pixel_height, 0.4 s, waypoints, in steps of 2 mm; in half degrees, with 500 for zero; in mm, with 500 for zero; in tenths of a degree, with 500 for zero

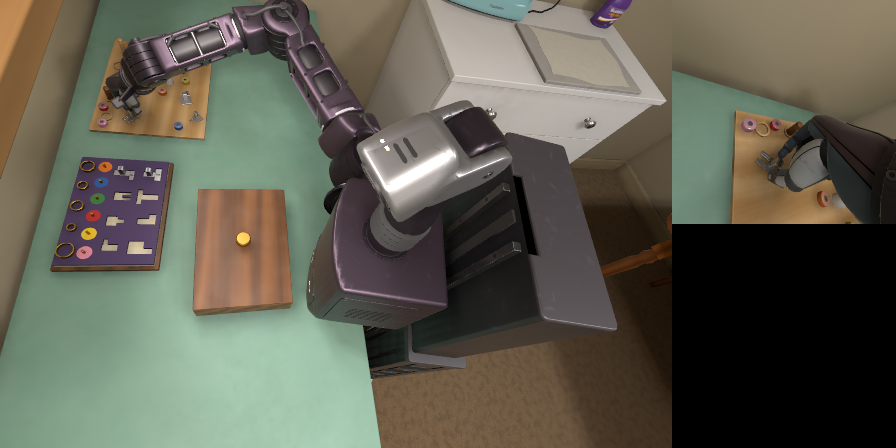R -324 662 578, 0 100 0, -83 0 55, 9, tips 13 24 105, 13 54 105, 5 37 62, -8 34 56, -18 33 50. Base. Camera 1490, 20 87 45, 97 -23 0

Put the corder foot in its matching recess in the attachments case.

R130109413500500501491t500508499i501492500m500500500r500500499l500500500 B500500500
